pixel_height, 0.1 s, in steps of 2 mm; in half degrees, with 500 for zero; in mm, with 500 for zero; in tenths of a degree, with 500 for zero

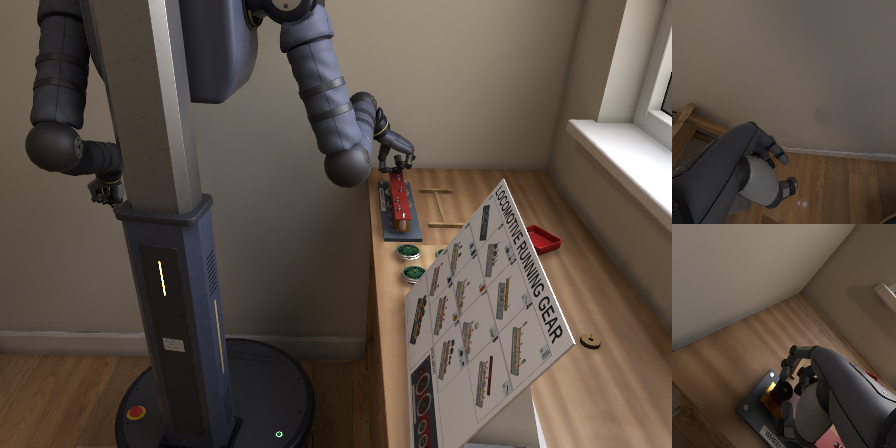R 166 610 1378, 0 100 0, 98 0 22, 13, tips 9 28 106, 26 67 108, 6 45 70, -10 41 62, -21 40 56. L -590 712 1340, 0 100 0, 59 0 -81, 10, tips 15 -29 124, 15 -64 126, 6 -44 74, -10 -40 66, -22 -39 59. Base. Camera 1418, 0 49 87, 100 -1 0

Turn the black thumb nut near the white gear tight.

R395172404500500500493t497505500i504493499m500500500r500500500l500500500 L116210353t500500500i500500499m500500499r500500500l500500500 B500500500
